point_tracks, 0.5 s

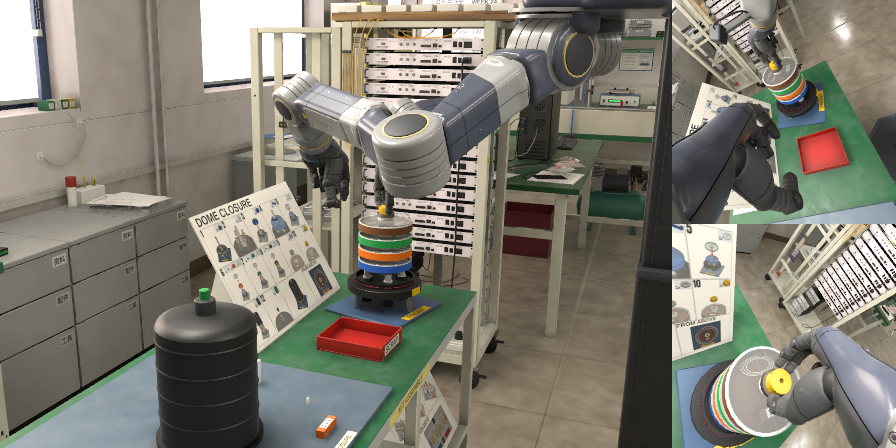R 112 -41 1632, -1 97 25, -16 -25 95, 34, tips 15 22 124, 24 72 126, 6 72 125, -10 40 66, -21 39 60. L 9 -32 1321, 14 97 21, -22 24 -95, 29, tips 16 -16 107, 16 -78 107, 6 -44 74, -10 -40 66, -22 -39 60. Base. Camera 611, 0 -97 -25
0: (386.2, 152.1, 1.601)
1: (387.6, 207.7, 1.606)
2: (382.1, 202.2, 1.658)
3: (0.015, 0.022, 0.124)
4: (0.024, 0.072, 0.126)
5: (0.006, 0.072, 0.125)
6: (-0.010, 0.040, 0.066)
7: (-0.021, 0.039, 0.060)
10: (330.7, 140.0, 1.295)
11: (336.9, 208.3, 1.298)
12: (342.8, 202.4, 1.344)
13: (0.016, -0.016, 0.107)
14: (0.016, -0.078, 0.107)
15: (0.006, -0.044, 0.074)
16: (-0.010, -0.040, 0.066)
17: (-0.022, -0.039, 0.060)
base: (0.000, 0.000, 0.000)

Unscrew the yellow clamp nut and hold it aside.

0: (386.0, 152.2, 1.601)
1: (386.4, 206.6, 1.617)
2: (383.3, 203.5, 1.646)
3: (0.016, 0.035, 0.122)
4: (0.023, 0.061, 0.125)
5: (0.006, 0.063, 0.124)
6: (-0.010, 0.040, 0.064)
7: (-0.021, 0.039, 0.058)
10: (330.7, 140.0, 1.296)
11: (336.9, 208.2, 1.298)
12: (342.7, 202.3, 1.345)
17: (-0.021, -0.039, 0.060)
